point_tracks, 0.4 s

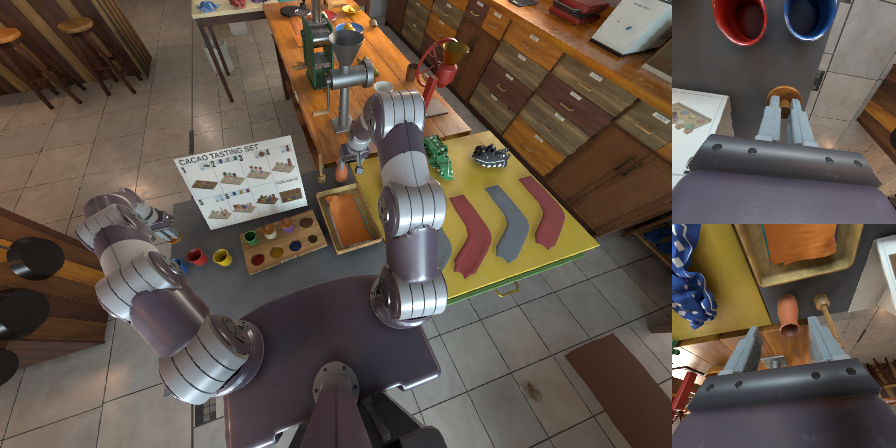R 56 -240 883, -10 17 98, -96 25 -14, 66. L -617 42 841, -1 48 88, -96 24 -15, 15. Base. Camera 844, 0 -49 -87
0: (354.8, 146.7, 0.765)
1: (359.5, 159.6, 0.889)
2: (338.8, 164.3, 0.877)
10: (147.7, 218.2, 0.736)
11: (165.7, 235.4, 0.839)
12: (175.7, 233.0, 0.844)
base: (0.000, 0.000, 0.000)

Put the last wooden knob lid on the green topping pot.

0: (354.9, 146.6, 0.765)
1: (359.5, 159.6, 0.889)
2: (338.9, 164.3, 0.877)
10: (159.9, 213.6, 0.717)
11: (177.3, 231.9, 0.820)
12: (186.7, 229.6, 0.824)
